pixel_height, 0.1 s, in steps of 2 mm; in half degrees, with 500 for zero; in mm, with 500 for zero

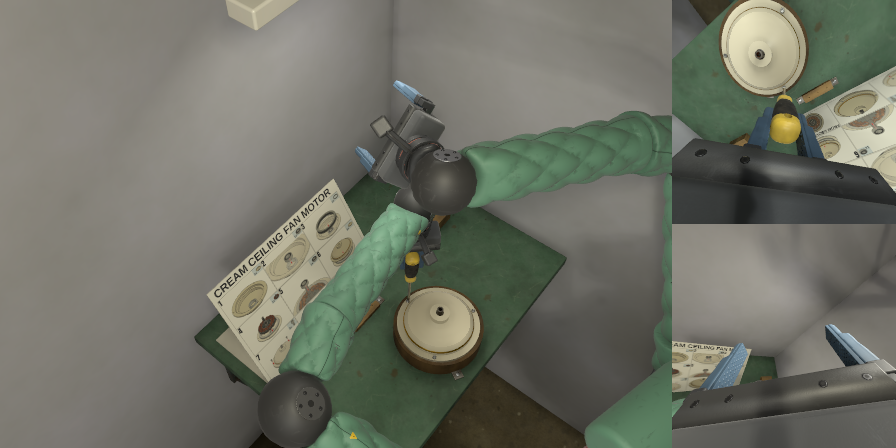R 39 775 782, -36 31 88, 52 -72 46, 110. L 112 1298 861, 0 100 0, -100 0 -8, 31. Camera 2392, -4 80 60, 100 4 0

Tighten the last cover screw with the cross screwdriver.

R381121808 L410261547501445500489
